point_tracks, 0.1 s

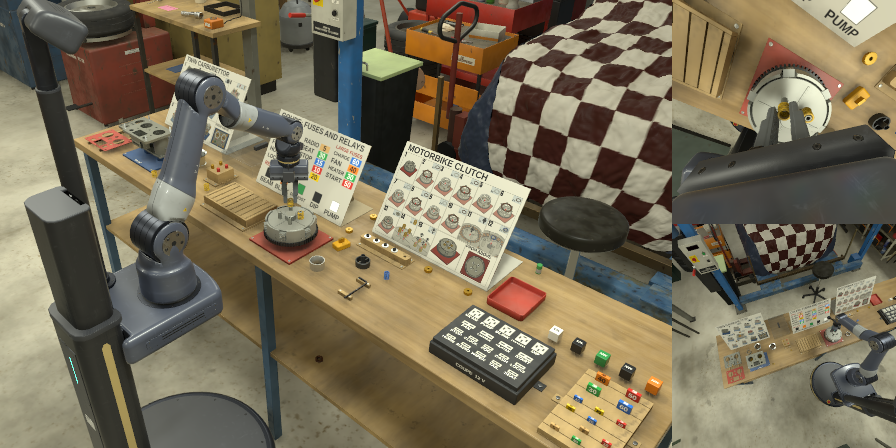R -137 -77 1894, 0 84 54, 100 0 1, 18. Base. Camera 1099, 0 -84 -55
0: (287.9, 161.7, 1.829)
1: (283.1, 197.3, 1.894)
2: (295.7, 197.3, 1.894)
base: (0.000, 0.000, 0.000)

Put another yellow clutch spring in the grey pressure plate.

0: (288.1, 163.4, 1.832)
1: (286.2, 199.0, 1.897)
2: (292.9, 199.0, 1.897)
